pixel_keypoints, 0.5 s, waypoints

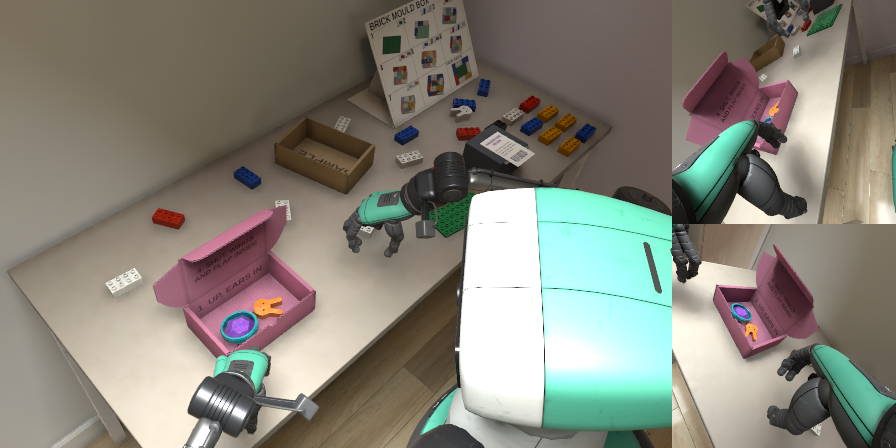R 68 43 1049, -5 68 73, -96 -24 15, 44, tips 15 18 124, 24 76 125, 6 77 125, -10 40 66, -22 39 59. L -127 275 898, -5 67 74, -5 74 -67, 80, tips 15 1 124, 24 -94 125, 6 -94 125, -10 -40 66, -21 -39 59. Base. Camera 945, 5 -69 -73

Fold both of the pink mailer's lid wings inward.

R541464505552539504517525505t500500500i500501500m500500500r499500500l500500500 L414698505414801502424710506t500500500i500500500m500500500r500500500l500500500 B502499500
